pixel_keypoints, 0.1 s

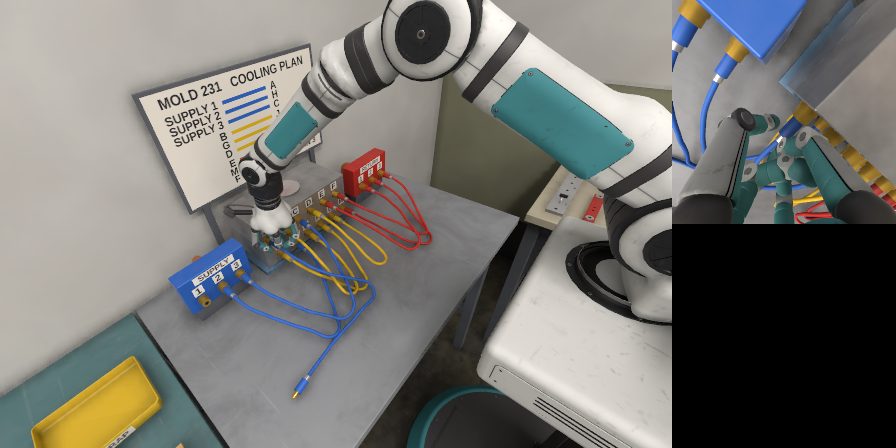R -155 53 826, 0 69 72, 80 -43 41, 28, tips 0 -22 147, -14 4 119, 13 18 147, -13 18 147, 20 7 91. Base. Camera 678, -9 -77 -63

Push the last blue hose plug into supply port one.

R434477490432534489451519494t500500500i498501498m500500500r500500501l500499502 B500500500
